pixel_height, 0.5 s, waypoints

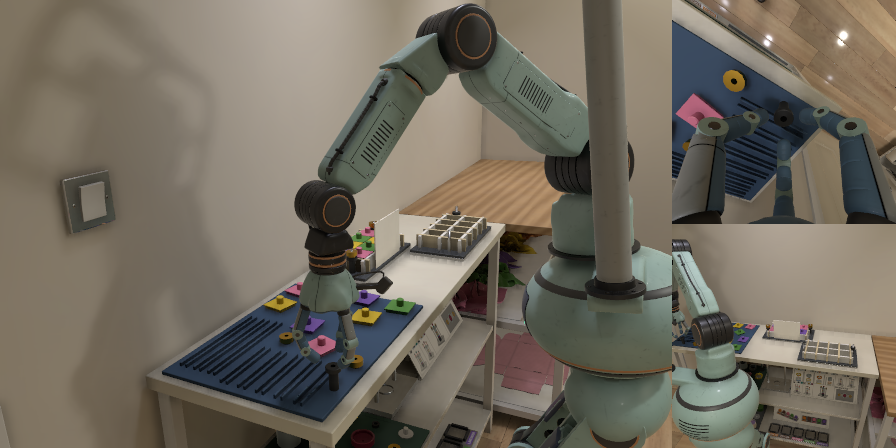R -25 461 831, 0 100 0, -44 0 -90, 41, tips 0 -29 146, 25 14 146, -24 14 147. Base. Camera 537, -1 28 96, 100 4 0

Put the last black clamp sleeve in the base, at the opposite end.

R332358065500500500501t500501500i500500500m499500500 B500500500
